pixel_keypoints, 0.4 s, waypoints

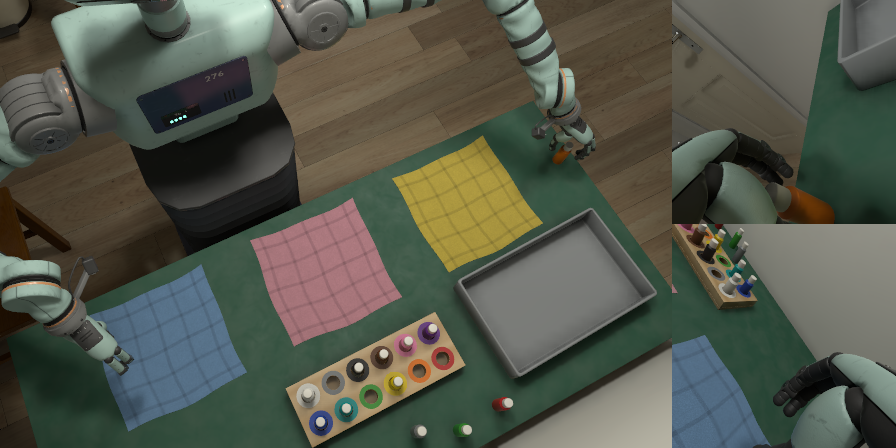R -379 217 962, -2 36 93, 66 70 -26, 36, tips 13 15 104, 18 64 105, 3 64 105. L 521 -166 1256, -1 37 93, -95 -29 11, 45, tips 12 -11 105, 18 -68 106, 4 -68 105. Base. Camera 1152, 1 -36 -93

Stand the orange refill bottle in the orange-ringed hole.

R255667500272664501292705499t500499501i500501500m500501500 L750348500714386499739397500t500500500i500500500m500500500 B500500500
